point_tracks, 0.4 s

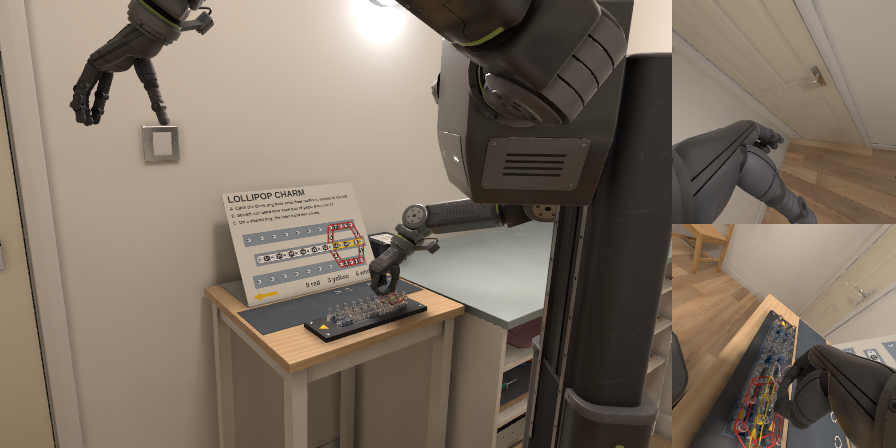R 117 174 1117, -1 97 22, -92 8 -38, 0, tips 14 36 92, 16 44 92, 6 38 53, -8 36 47, -18 35 43. L -281 -144 619, -1 97 23, 100 3 -7, 81, tips 13 10 103, 18 -89 104, 3 -89 105, -11 -90 102, -24 -88 86. Base. Camera 466, 1 -97 -23
0: (384.9, 247.0, 1.090)
1: (386.8, 293.9, 1.121)
2: (379.5, 295.0, 1.113)
3: (0.014, 0.036, 0.092)
4: (0.016, 0.044, 0.092)
5: (0.006, 0.038, 0.053)
6: (-0.008, 0.036, 0.047)
7: (-0.018, 0.035, 0.043)
10: (117.8, 20.9, 0.591)
11: (162.7, 116.8, 0.615)
12: (90.9, 116.1, 0.623)
13: (0.013, 0.010, 0.103)
14: (0.018, -0.089, 0.104)
15: (0.003, -0.089, 0.105)
16: (-0.011, -0.090, 0.102)
17: (-0.024, -0.088, 0.086)
base: (0.000, 0.000, 0.000)

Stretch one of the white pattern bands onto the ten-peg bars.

0: (385.3, 248.9, 1.085)
1: (387.4, 296.0, 1.116)
2: (379.6, 296.7, 1.111)
3: (0.015, 0.041, 0.089)
4: (0.017, 0.039, 0.089)
5: (0.006, 0.037, 0.057)
6: (-0.008, 0.035, 0.049)
7: (-0.017, 0.034, 0.045)
10: (117.7, 20.9, 0.591)
11: (162.6, 116.8, 0.615)
12: (90.8, 116.1, 0.622)
